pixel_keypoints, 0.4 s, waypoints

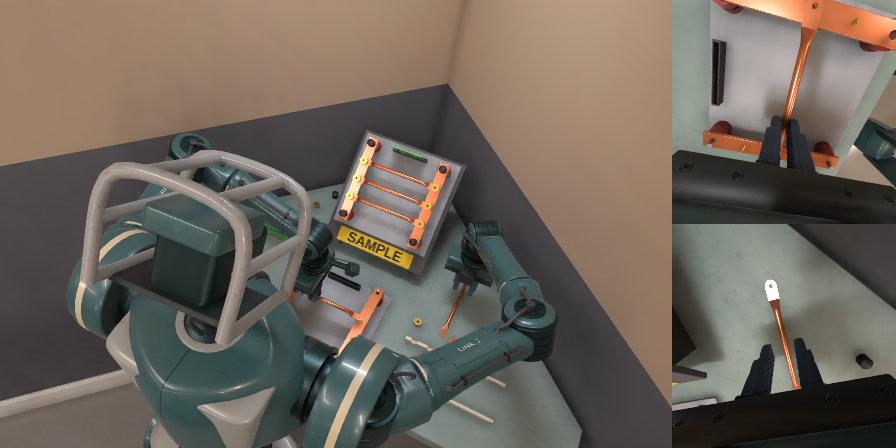R 307 152 1330, -2 62 79, 89 38 -27, 26. L -49 161 1272, -2 62 78, -46 69 -56, 9. Base. Camera 1178, 2 -62 -78

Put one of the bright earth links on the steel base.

R637551500617587500634599500 L478559500477608503481598499 B500500500
